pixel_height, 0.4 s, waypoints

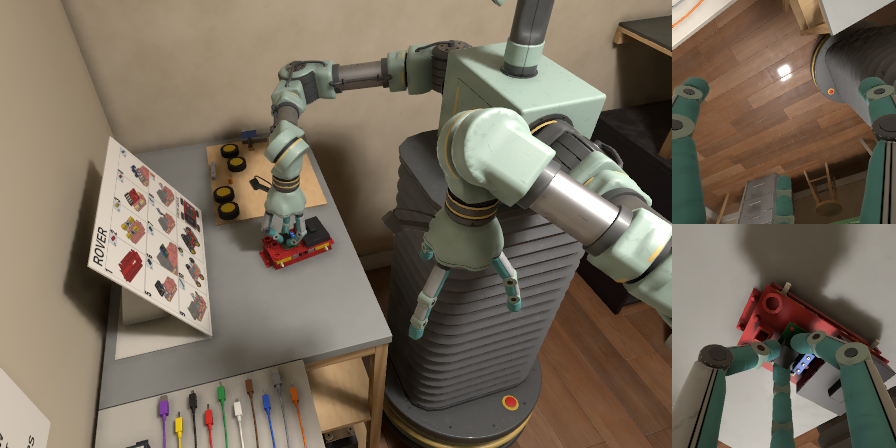R -139 774 819, -10 99 -5, 88 12 45, 15, tips 0 -12 143, 17 7 145, -16 6 145. L 149 512 424, 0 100 0, -29 0 96, 142, tips 0 82 147, 71 -41 147, -71 -41 147. Base. Camera 825, -2 67 74, 100 2 0

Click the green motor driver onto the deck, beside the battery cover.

R284238046500500500496t500518488i466486474m534486474 L451292313500500500500 B500500500
